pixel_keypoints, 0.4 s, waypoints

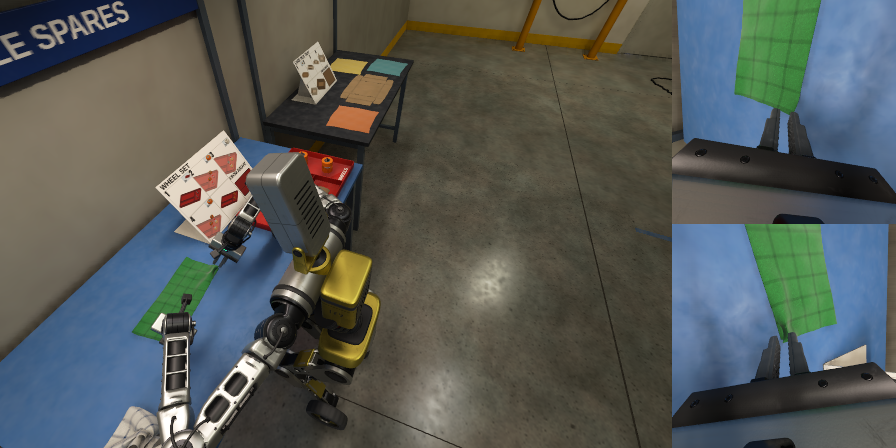R -432 141 1137, -55 61 57, -82 -53 -22, 13. L -506 338 956, -48 38 79, 81 53 23, 13. Base. Camera 1005, 0 -68 -74

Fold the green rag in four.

R393527499389561503376550498 L338650505345662507328652501 B500500500
